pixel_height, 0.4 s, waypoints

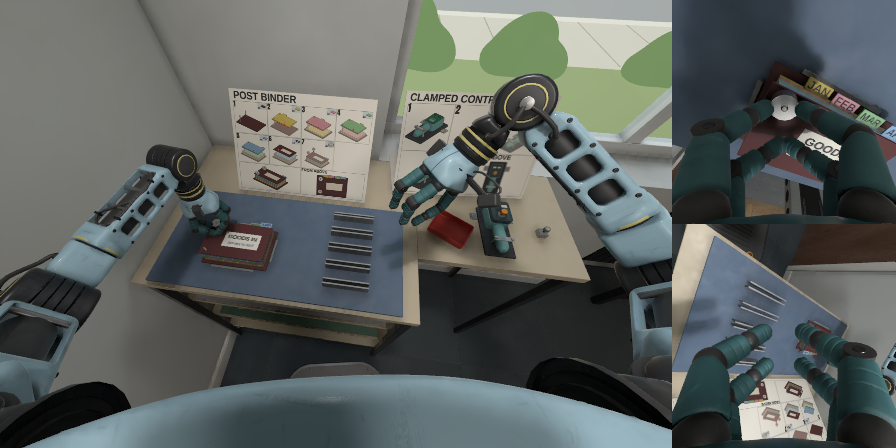R 131 375 272, -53 82 -21, -76 -57 -31, 19, tips 19 -18 131, 19 18 131, -19 18 131, -19 -18 131. L -329 584 369, 3 100 -8, 95 0 32, 17, tips 18 17 130, 19 -17 130, -19 -4 126, -19 6 126. Base. Camera 650, 0 84 54, 100 0 0

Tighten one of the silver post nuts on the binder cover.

R406210275500500500499t500500500i500500500m500500500r500500500 L212226066500553500485t500475488i500537477m500523484r500476484 B500500500
